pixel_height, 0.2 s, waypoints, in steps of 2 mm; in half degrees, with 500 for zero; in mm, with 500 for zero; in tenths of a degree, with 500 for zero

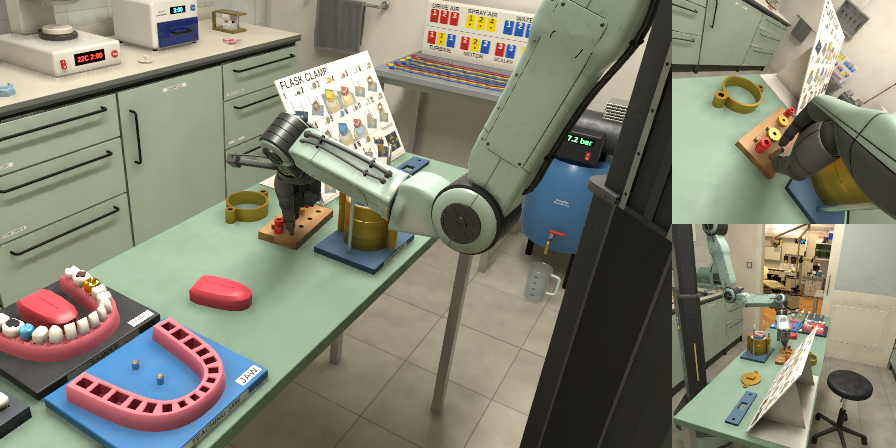R -52 580 1084, 2 100 7, 18 -8 98, 10, tips 19 35 149, 21 77 151, 8 53 89, -13 48 80. Base. Camera 1489, 3 48 88, 100 -6 0

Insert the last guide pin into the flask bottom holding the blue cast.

R292216454500500500501t500500500i500500500m500500500r500500499
